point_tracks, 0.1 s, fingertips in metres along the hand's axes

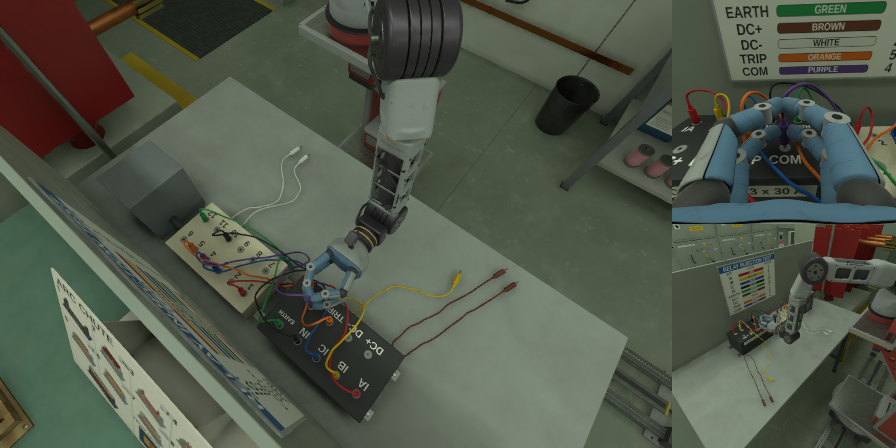R -46 147 679, -63 68 -37, -78 -57 28, 0, tips 19 -6 143, 18 3 142, -18 10 144, -18 -11 145. Base. Camera 830, 1 -45 -89
0: (348.9, 253.5, 0.723)
1: (315.6, 299.8, 0.676)
2: (308.0, 293.5, 0.682)
3 thumb: (0.019, -0.006, 0.143)
4 index: (0.018, 0.003, 0.142)
5 middle: (-0.018, 0.010, 0.144)
6 ring: (-0.018, -0.011, 0.145)
base: (0.000, 0.000, 0.000)

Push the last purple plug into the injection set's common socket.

0: (348.6, 254.4, 0.730)
1: (315.7, 300.3, 0.684)
2: (308.2, 294.1, 0.689)
3 thumb: (0.018, 0.019, 0.126)
4 index: (0.018, -0.032, 0.114)
5 middle: (-0.018, -0.032, 0.113)
6 ring: (-0.018, 0.032, 0.113)
